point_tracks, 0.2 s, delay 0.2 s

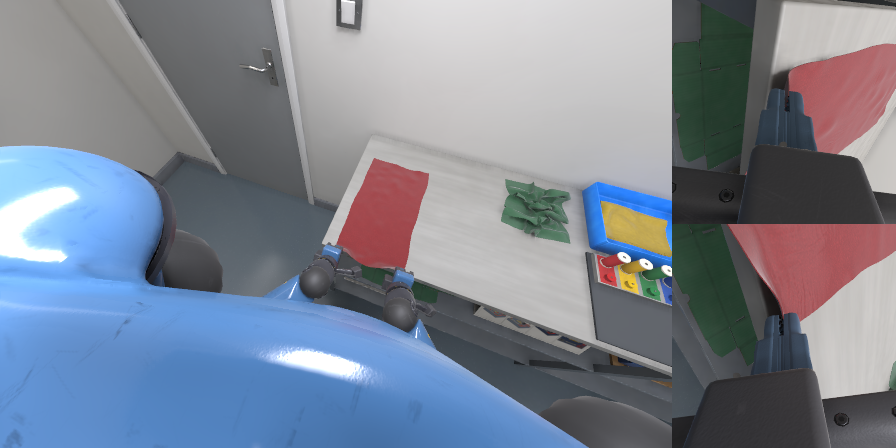R 201 153 728, 25 -24 94, 26 -92 -30, 2. L 7 87 764, 26 -24 93, 26 -91 -31, 2. Base. Camera 1564, 0 -47 -88
0: (398.4, 290.5, 0.616)
1: (397.0, 273.9, 0.731)
2: (399.4, 268.1, 0.725)
10: (326.4, 263.7, 0.652)
11: (337.9, 246.1, 0.760)
12: (336.2, 251.8, 0.767)
base: (0.000, 0.000, 0.000)

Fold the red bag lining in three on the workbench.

0: (414.9, 250.0, 0.579)
1: (408.2, 246.6, 0.697)
2: (410.5, 240.5, 0.695)
10: (338.4, 223.9, 0.616)
11: (346.3, 219.0, 0.732)
12: (344.4, 225.0, 0.734)
